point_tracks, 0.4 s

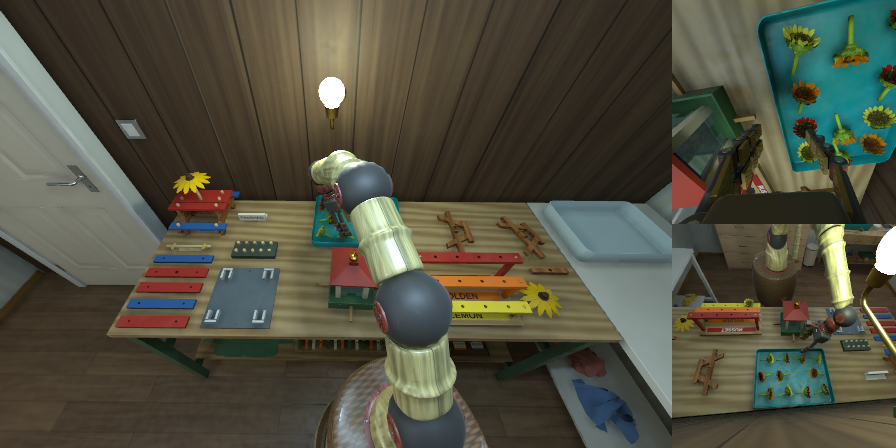R 46 7 1054, 36 67 65, 17 -73 66, 70. Base. Camera 926, 0 -67 -74
0: (335.6, 204.0, 0.976)
1: (344.3, 232.8, 1.024)
2: (347.5, 216.8, 1.084)
base: (0.000, 0.000, 0.000)

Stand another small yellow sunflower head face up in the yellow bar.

0: (310.1, 201.2, 1.016)
1: (321.1, 228.9, 1.061)
2: (325.6, 213.6, 1.120)
